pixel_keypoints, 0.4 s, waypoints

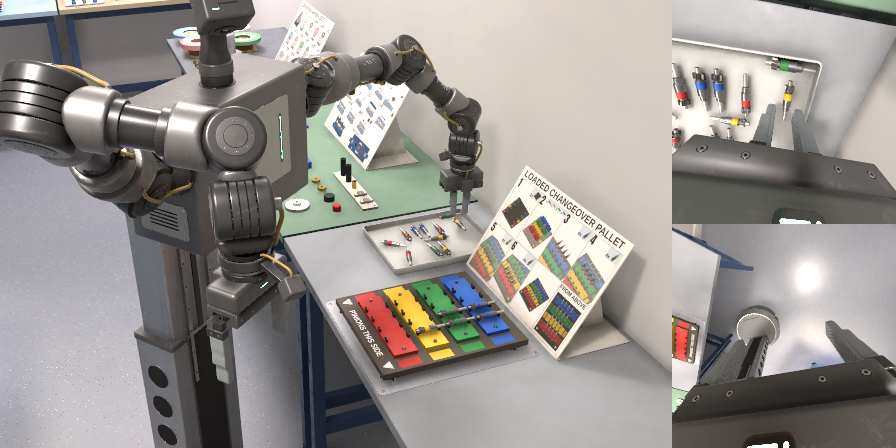R -109 162 1032, 1 87 49, -52 42 -74, 110. L 347 -41 2205, 1 87 49, 97 -13 21, 24. Base. Camera 1107, -1 -87 -49

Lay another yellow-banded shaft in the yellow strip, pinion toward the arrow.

R411569500 L624426509628480509615484509 B500500500
